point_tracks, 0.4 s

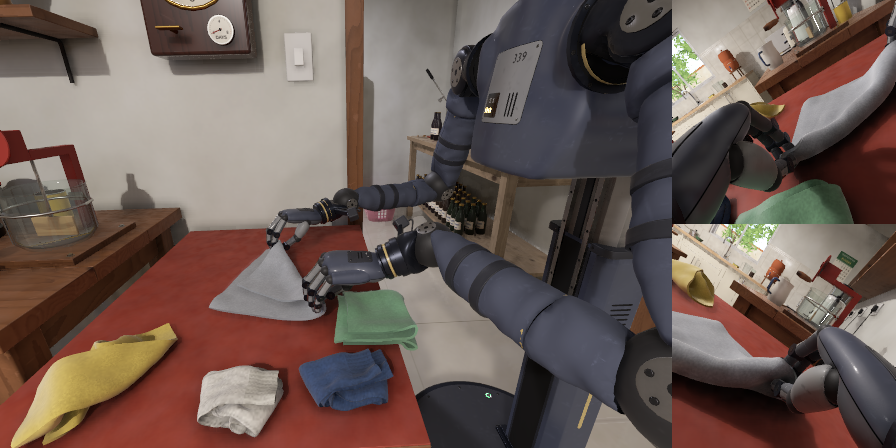R -146 61 763, -52 86 -1, -75 -46 -47, 0, tips 17 42 123, 22 57 126, 4 54 124, -13 50 121, -27 52 109. L -30 134 562, -48 78 40, 88 42 23, 0, tips 17 -43 122, 21 -59 126, 4 -57 125, -12 -52 121, -28 -53 109. Base. Camera 1161, -3 -94 -35
0: (301.5, 206.5, 0.764)
1: (279.9, 249.4, 0.768)
2: (273.1, 246.0, 0.759)
3: (0.017, 0.042, 0.123)
4: (0.022, 0.057, 0.126)
5: (0.004, 0.054, 0.124)
6: (-0.013, 0.050, 0.121)
7: (-0.027, 0.052, 0.109)
10: (351.3, 247.2, 0.513)
11: (323.5, 298.2, 0.564)
12: (313.8, 294.2, 0.560)
13: (0.017, -0.043, 0.122)
14: (0.021, -0.059, 0.126)
15: (0.004, -0.057, 0.125)
16: (-0.012, -0.052, 0.121)
17: (-0.028, -0.053, 0.109)
base: (0.000, 0.000, 0.000)

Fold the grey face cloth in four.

0: (300.2, 205.9, 0.762)
1: (279.0, 249.2, 0.766)
2: (271.2, 245.3, 0.756)
3: (0.015, 0.033, 0.124)
4: (0.021, 0.062, 0.125)
5: (0.004, 0.062, 0.125)
6: (-0.013, 0.061, 0.121)
7: (-0.028, 0.063, 0.109)
10: (349.2, 246.3, 0.512)
11: (322.6, 297.9, 0.563)
12: (310.5, 293.0, 0.557)
13: (0.015, -0.033, 0.124)
14: (0.021, -0.062, 0.126)
15: (0.004, -0.063, 0.126)
16: (-0.012, -0.063, 0.121)
17: (-0.028, -0.063, 0.109)
